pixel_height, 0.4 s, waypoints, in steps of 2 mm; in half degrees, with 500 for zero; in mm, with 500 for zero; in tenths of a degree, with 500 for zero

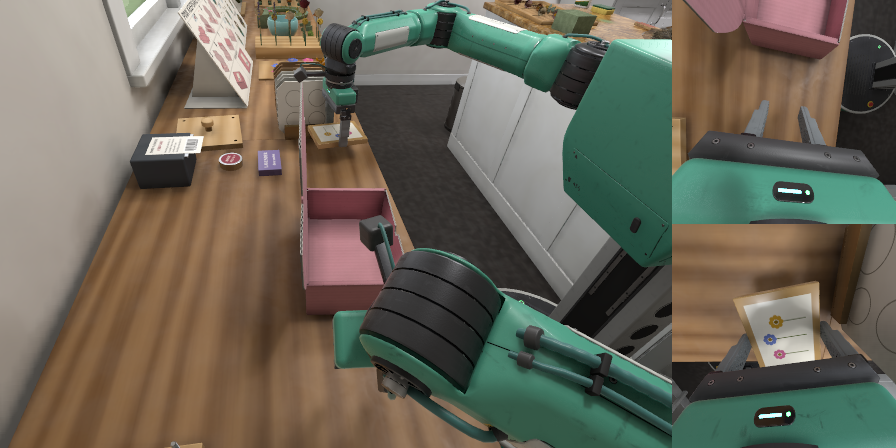R 23 444 848, -1 100 0, -32 0 95, 99. L 68 390 220, -1 91 41, 100 -2 7, 44. Base. Camera 1310, 3 67 74, 100 -5 0

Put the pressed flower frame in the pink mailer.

R356143452500516499488 L375347459 B500500500
